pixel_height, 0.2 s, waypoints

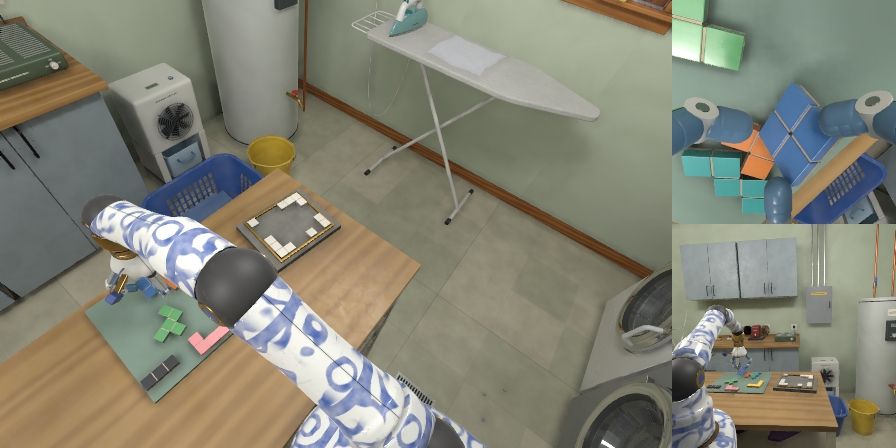R -351 746 374, -4 100 2, -82 -4 56, 47, tips 0 -29 136, 30 13 134, -30 13 134. Base. Camera 805, 8 79 61, 100 -9 0

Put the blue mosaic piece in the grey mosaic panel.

R149283060500500500486t500500500i489498496m511498496
